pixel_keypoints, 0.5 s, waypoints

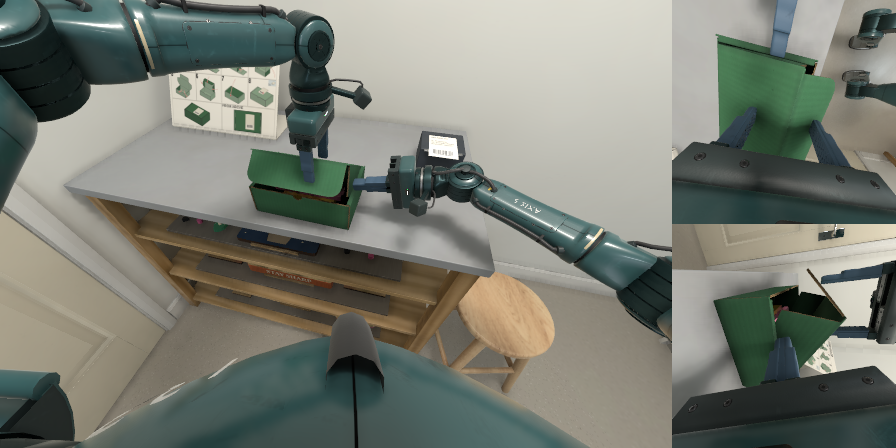R 52 -88 554, -93 -4 38, -28 -60 -75, 0. L -40 -124 510, 0 65 76, -28 73 -62, 75. Base. Head 3 47. Camera 435, 0 -68 -73

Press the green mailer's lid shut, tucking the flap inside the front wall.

R578440504523446505521437505 L468353490476437565485396495 B500500500
